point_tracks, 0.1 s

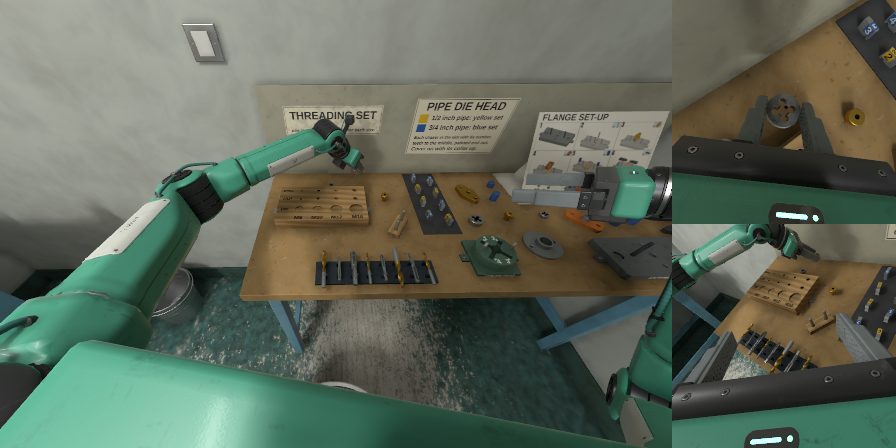R 333 -64 387, -68 -16 71, 72 -34 61, 110. L 71 -208 803, 45 17 88, 73 50 -47, 36. Base. Head 9 47. Camera 1412, 0 -68 -74
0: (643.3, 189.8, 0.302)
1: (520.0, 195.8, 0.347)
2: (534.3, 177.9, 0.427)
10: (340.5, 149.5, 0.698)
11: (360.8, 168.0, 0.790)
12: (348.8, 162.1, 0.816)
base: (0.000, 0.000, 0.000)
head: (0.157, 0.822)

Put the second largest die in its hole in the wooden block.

0: (643.2, 189.7, 0.302)
1: (519.7, 195.8, 0.347)
2: (534.2, 177.8, 0.427)
10: (332.1, 150.3, 0.638)
11: (354.0, 169.7, 0.732)
12: (343.5, 164.4, 0.754)
